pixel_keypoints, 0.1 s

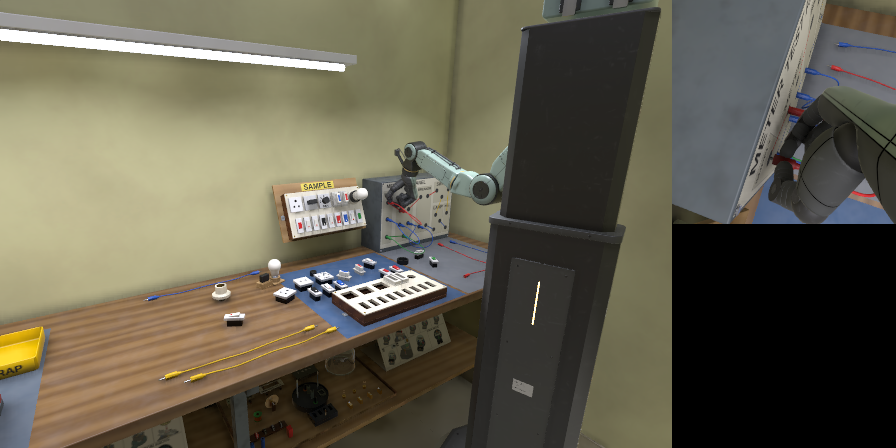R 231 -82 1565, -68 67 30, 69 44 57, 0, tips 22 42 128, 25 66 131, 8 54 76, -13 51 68. Base. Camera 551, 0 -96 -26

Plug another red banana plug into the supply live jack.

R571439505549467505552470505t505523487i505478485m500500500r500500501 B500500500
